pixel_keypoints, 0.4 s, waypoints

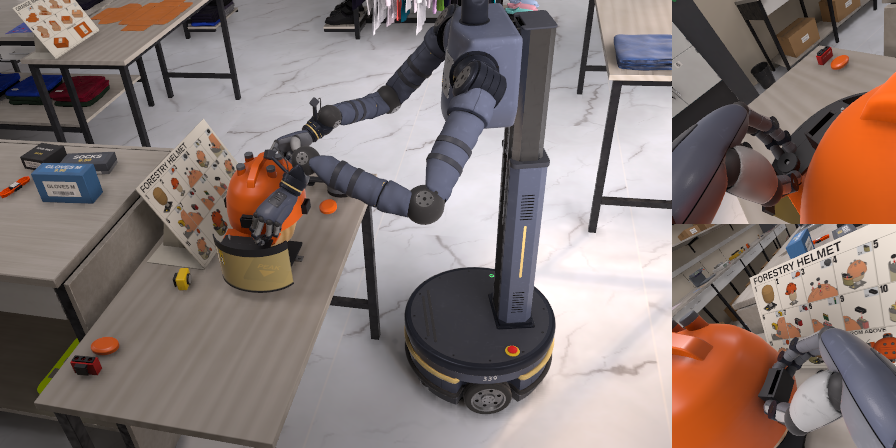R -159 -166 1875, -19 87 -46, -96 -7 26, 29, tips 16 24 124, 25 69 125, 9 69 125, -10 43 56, -22 42 51. L -182 31 1652, -18 78 60, 60 -40 70, 20, tips 16 -30 124, 24 -64 126, 7 -65 125, -10 -40 66, -21 -39 59. Base. Camera 1163, -9 -81 -58

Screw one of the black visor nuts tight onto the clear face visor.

R453363500450414501438412499t506544478i496475491m497478490r500499500l500500500 L428468489432517492424518506t501484495i498510496m499509497r500500496l501499496
